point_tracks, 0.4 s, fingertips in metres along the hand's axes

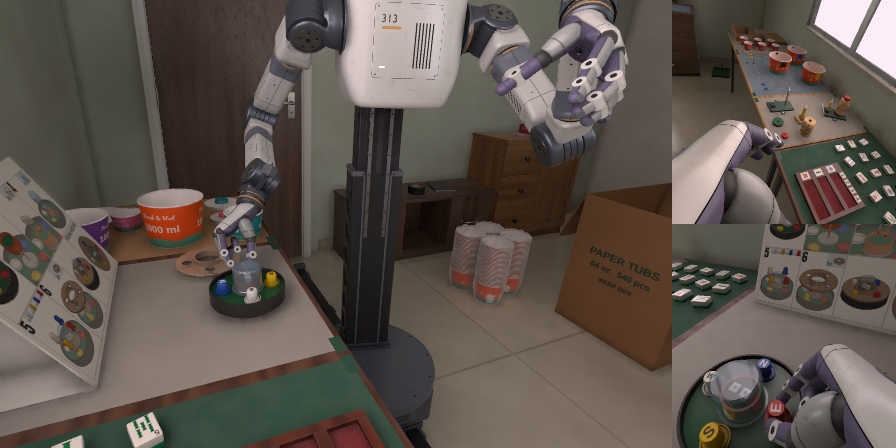R -199 86 823, 31 94 -18, -84 18 -51, 7, tips 15 31 125, 15 62 125, 7 45 67, -10 41 60, -22 40 54. L 241 -156 463, -73 68 5, -32 -40 86, 96, tips 15 12 123, 21 -106 124, 4 -106 125, -13 -107 122, -28 -104 102. Base. Camera 1200, 3 -93 -36
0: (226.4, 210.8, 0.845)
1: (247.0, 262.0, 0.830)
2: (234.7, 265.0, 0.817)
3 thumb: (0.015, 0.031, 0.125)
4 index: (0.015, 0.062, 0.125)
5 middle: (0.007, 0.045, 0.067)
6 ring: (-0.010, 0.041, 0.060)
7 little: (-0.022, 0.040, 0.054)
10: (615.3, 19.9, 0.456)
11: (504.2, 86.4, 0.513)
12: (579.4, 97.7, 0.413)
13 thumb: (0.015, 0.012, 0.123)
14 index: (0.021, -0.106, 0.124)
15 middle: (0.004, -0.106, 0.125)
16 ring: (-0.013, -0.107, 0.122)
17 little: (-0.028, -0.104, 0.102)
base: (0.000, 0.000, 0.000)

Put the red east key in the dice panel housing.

0: (226.6, 213.6, 0.847)
1: (247.5, 264.6, 0.833)
2: (234.4, 267.8, 0.818)
3 thumb: (0.015, 0.029, 0.125)
4 index: (0.015, 0.064, 0.125)
6 ring: (-0.010, 0.041, 0.059)
7 little: (-0.021, 0.040, 0.054)
10: (615.3, 19.8, 0.457)
11: (504.3, 86.3, 0.513)
12: (579.5, 97.6, 0.413)
